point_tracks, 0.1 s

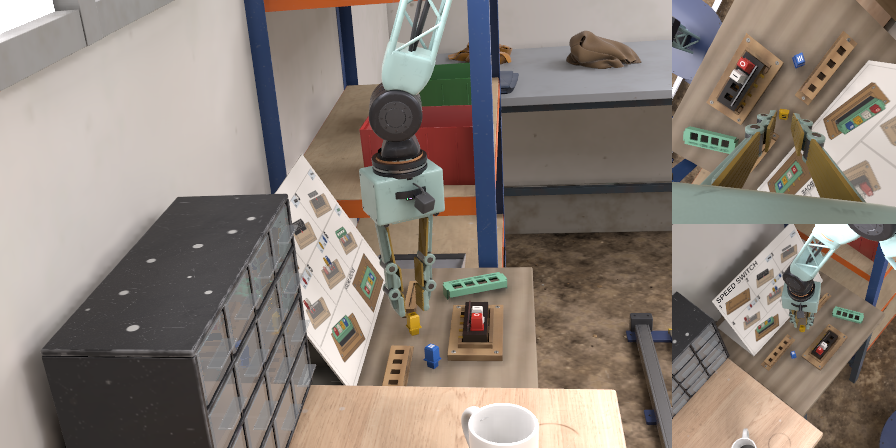R 129 129 1533, 10 91 39, -95 21 -25, 31. Camera 804, -10 -91 -39
0: (404.6, 234.2, 1.486)
1: (423.0, 293.6, 1.539)
2: (395.9, 300.4, 1.526)

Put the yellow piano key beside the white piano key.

0: (404.8, 236.3, 1.487)
1: (423.3, 295.6, 1.540)
2: (395.9, 302.5, 1.528)
